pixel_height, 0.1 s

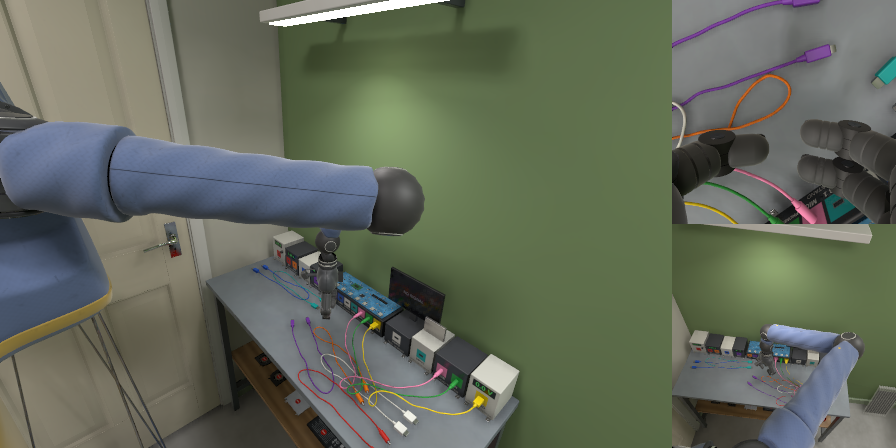R -19 733 910, 0 100 0, 7 0 100, 22, tips 0 -23 159, 15 21 160, -15 22 160. Base. Camera 814, 1 41 91, 100 -1 0

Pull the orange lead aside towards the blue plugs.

R326309081500500500501t500500500i500500500m500500500 B500500500
